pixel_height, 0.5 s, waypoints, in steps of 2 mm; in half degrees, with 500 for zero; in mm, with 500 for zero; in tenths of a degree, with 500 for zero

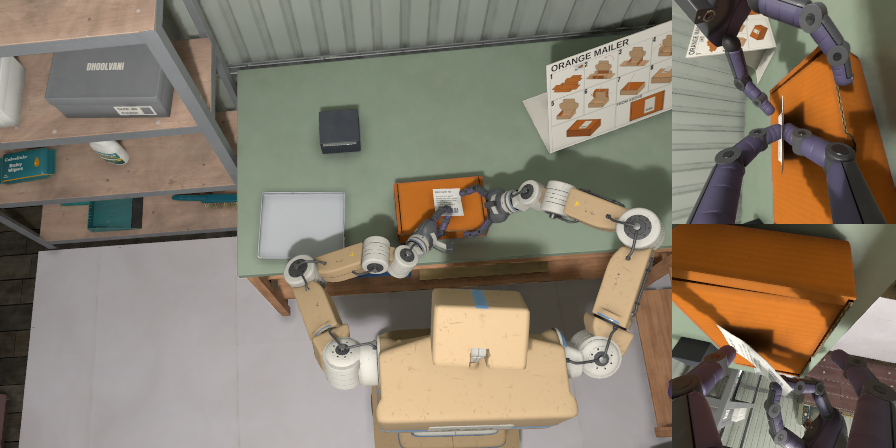R 205 1738 603, -65 75 9, 6 17 -98, 99, tips 0 -58 146, 0 57 147. L 155 1717 596, 57 45 69, 1 83 -55, 0, tips 0 4 145, 0 -7 146. Base. Camera 2620, -9 94 32, 100 9 0

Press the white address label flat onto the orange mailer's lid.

R465212442500500500501t500500500i500500500 L448210452507495500500t500481489i500529482 B500499500
